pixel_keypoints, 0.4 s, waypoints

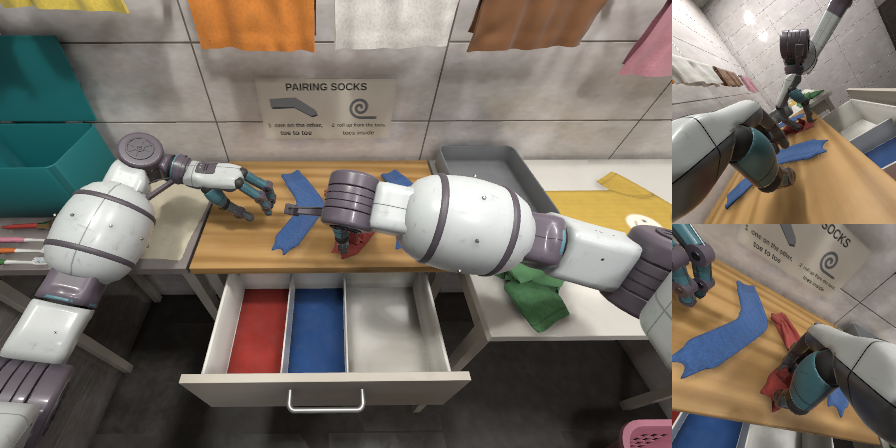R 24 35 701, -1 69 72, 21 -71 68, 27, tips 21 35 153, 29 82 154, 5 82 154. L -187 -30 711, 50 58 64, -86 34 37, 36, tips 21 -30 154, 30 -86 155, 6 -86 155. Base. Head 0 48. Camera 1408, 0 -67 -74

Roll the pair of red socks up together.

R511466497506537493511512500t500500500i501501501m500502501 L382428501410486502431472499t500500500i500500500m500500500 B500500500 E500499
